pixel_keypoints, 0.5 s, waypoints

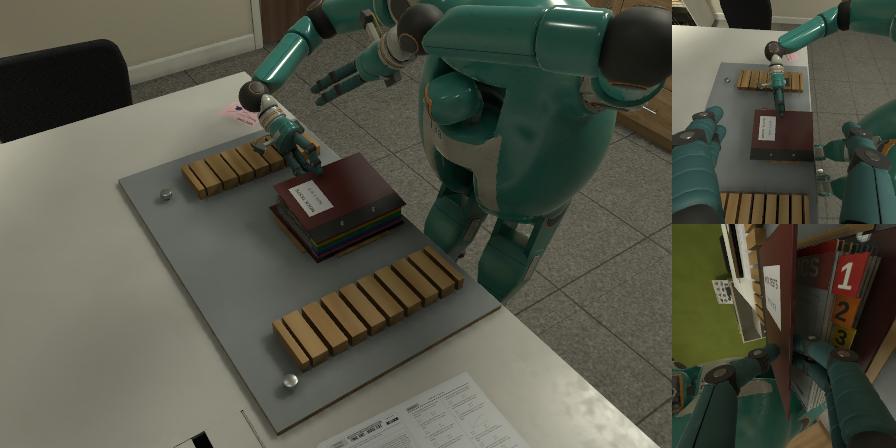R -44 -114 1392, 61 76 -20, -27 44 86, 7, tips 0 -13 145, 12 10 146, -12 11 146. L 34 -252 1115, -38 12 92, 84 -36 40, 126, tips 0 75 145, 12 -74 147, -12 -74 147. Base. Camera 947, 0 -74 -67

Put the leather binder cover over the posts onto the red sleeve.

R448361496482418498477428503t500500500i500502500m500500500 L548252500 B500500500
